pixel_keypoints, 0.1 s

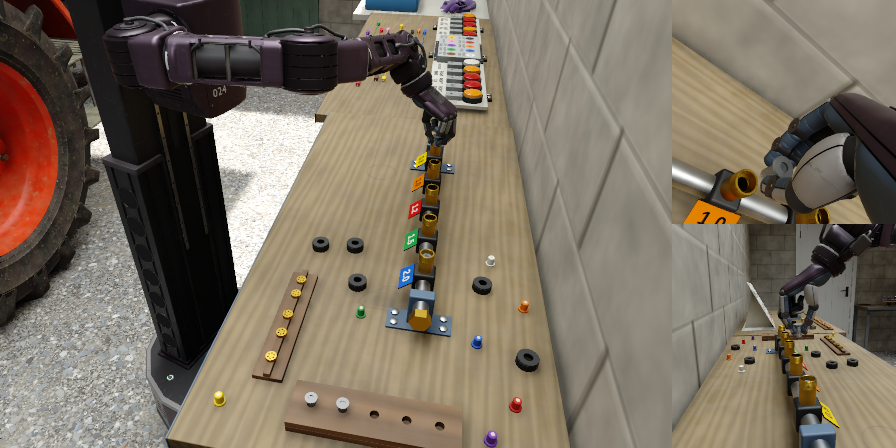R 213 -178 1066, -1 80 60, 92 24 -30, 5, tips 13 28 104, 20 46 105, 6 45 105, -8 36 50, -18 34 45. Base. Camera 1495, 0 -80 -60

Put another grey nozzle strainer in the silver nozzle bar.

R607295503595376502604378504t501504499i499497499m500499499r500500500l500500500
